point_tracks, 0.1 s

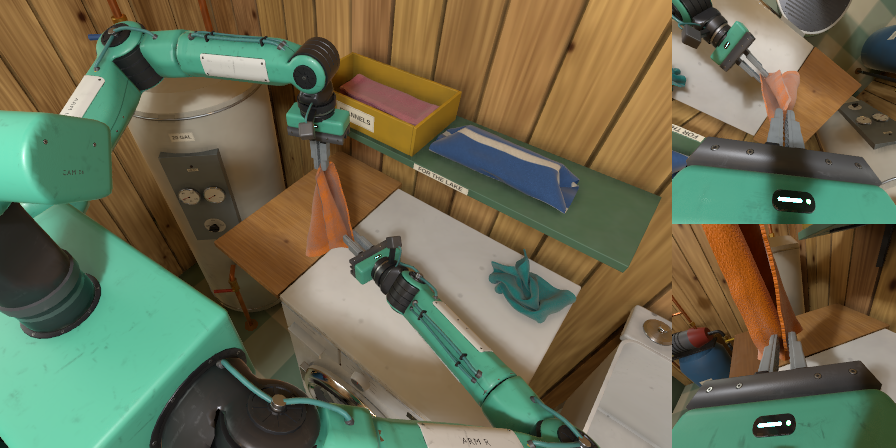R 38 35 935, -54 -52 66, 84 -42 35, 14. L -30 -127 795, 3 65 76, -95 -23 23, 4. Base. Camera 899, -3 -66 -75
0: (380.9, 266.8, 0.856)
1: (344.7, 240.4, 0.929)
2: (356.4, 234.3, 0.941)
10: (316.6, 111.2, 0.705)
11: (314.8, 160.8, 0.798)
12: (325.9, 163.0, 0.792)
base: (0.000, 0.000, 0.000)

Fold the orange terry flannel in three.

0: (382.1, 266.8, 0.854)
1: (345.8, 240.4, 0.928)
2: (357.5, 234.3, 0.940)
10: (316.6, 111.2, 0.705)
11: (314.8, 160.7, 0.798)
12: (325.9, 162.9, 0.793)
